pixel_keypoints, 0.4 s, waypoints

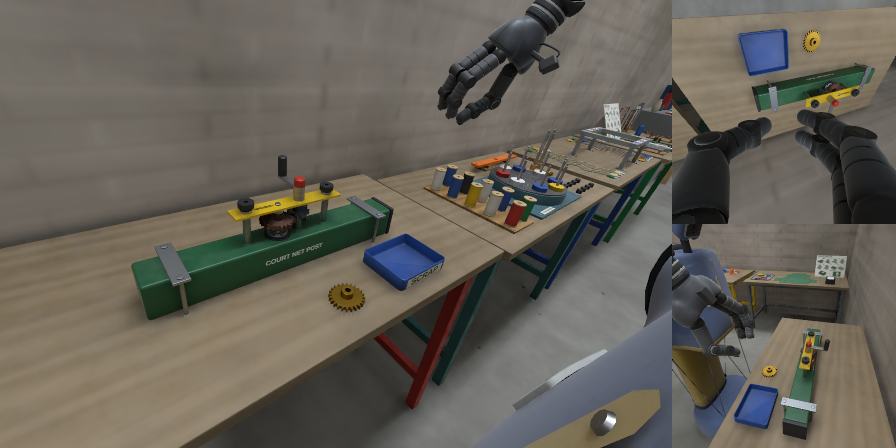R 245 -230 641, -57 64 52, -75 -14 -65, 32, tips 0 -28 177, 15 26 178, -15 26 178. Camera 472, 11 -85 -51

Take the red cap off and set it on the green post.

R662248393597325368592297328t500500500i500500500m500500500
